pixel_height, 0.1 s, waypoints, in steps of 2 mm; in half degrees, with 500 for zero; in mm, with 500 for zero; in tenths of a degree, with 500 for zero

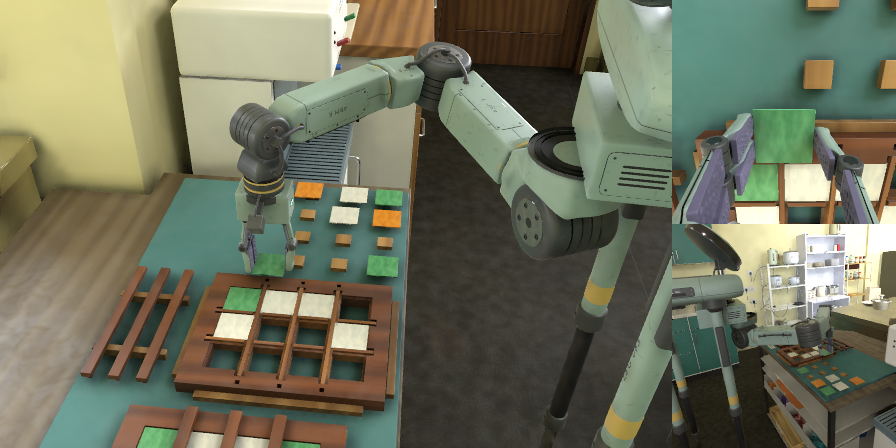R -110 731 879, 0 100 1, 99 0 -12, 54. Base. Camera 1557, 0 60 80, 100 0 0

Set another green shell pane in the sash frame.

R242305413500500501498 B500501500
